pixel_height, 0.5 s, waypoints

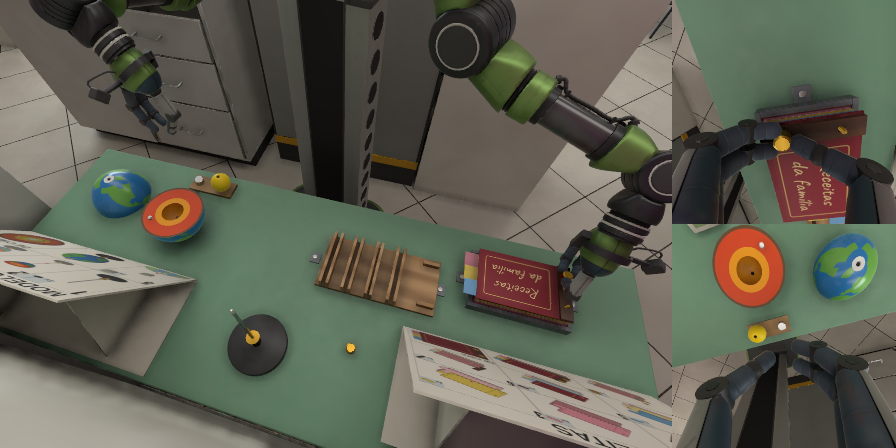R -353 460 545, 0 100 0, -89 0 45, 17, tips 0 -18 145, 12 16 146, -12 16 146. L 426 607 272, 0 100 0, -52 0 -86, 9, tips 0 14 129, 12 -11 130, -12 -12 131. Base. Camera 653, -1 83 55, 100 1 0

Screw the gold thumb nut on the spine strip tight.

R162124193500500500501t500500500i500500500m500500500 L564276049500619501491t500495497i500504498m500504498 B500500500
